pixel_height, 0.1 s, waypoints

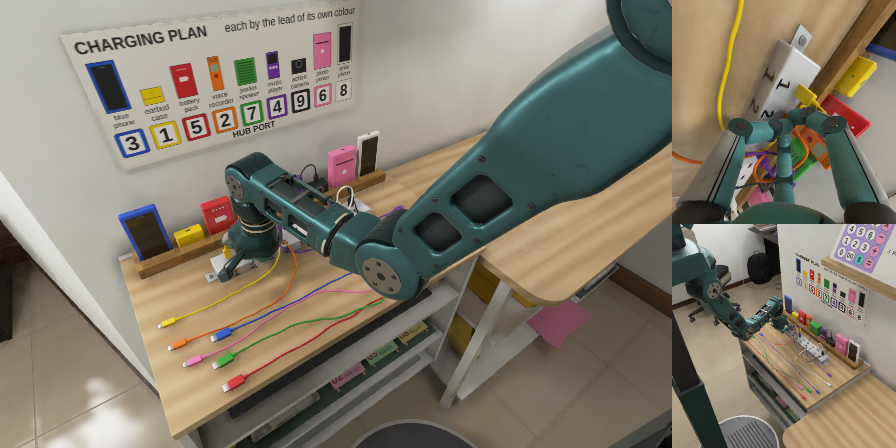R -182 544 530, -37 79 50, -42 -62 66, 5, tips 0 3 143, 12 7 152, -13 8 152. Base. Camera 592, 1 67 74, 100 -1 0

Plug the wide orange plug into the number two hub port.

R247249039498500500515t500507495i467481473m532481475
